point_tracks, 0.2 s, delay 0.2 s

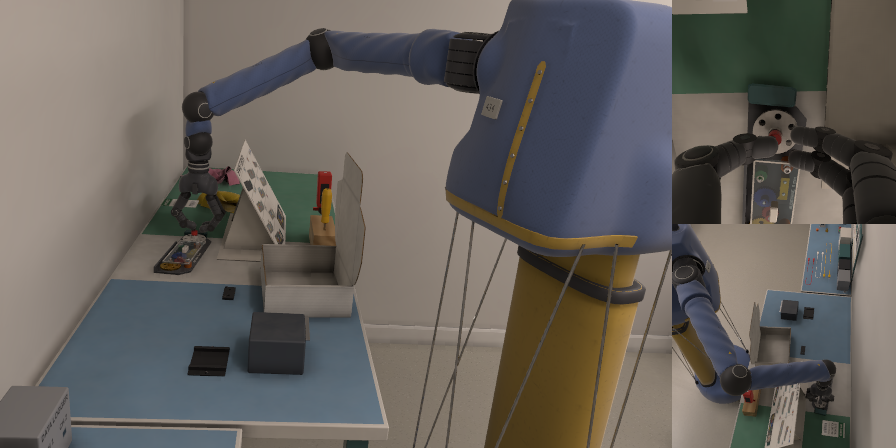R -408 15 1792, -7 94 32, 100 7 2, 12, tips 0 -18 159, 15 17 160, -15 16 160. Camera 666, 8 -94 -32
0: (197.5, 189.4, 1.753)
1: (192.0, 227.8, 1.792)
2: (202.9, 228.6, 1.792)
3: (0.000, -0.018, 0.159)
4: (0.015, 0.017, 0.160)
5: (-0.015, 0.016, 0.160)

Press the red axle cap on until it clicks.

0: (197.9, 193.6, 1.757)
1: (192.5, 231.9, 1.795)
2: (203.3, 232.7, 1.796)
